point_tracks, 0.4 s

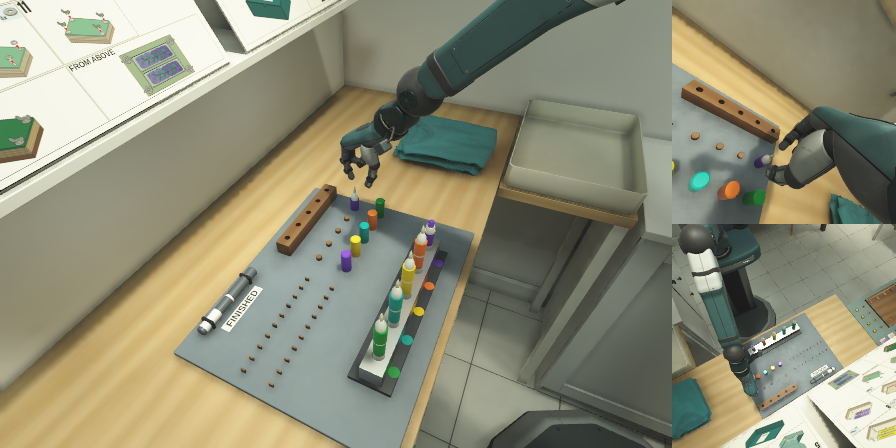R 49 -95 799, 5 74 67, -74 -42 52, 16, tips 15 25 124, 15 69 126, 6 43 74. Camera 1383, -4 -73 -68
0: (358.1, 123.8, 0.719)
1: (365.4, 180.0, 0.790)
2: (351.8, 173.6, 0.809)
3: (0.015, 0.025, 0.124)
4: (0.015, 0.069, 0.126)
5: (0.006, 0.043, 0.074)

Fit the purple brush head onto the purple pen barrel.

0: (353.4, 123.3, 0.733)
1: (360.3, 178.2, 0.806)
2: (347.2, 171.7, 0.824)
4: (0.015, 0.068, 0.125)
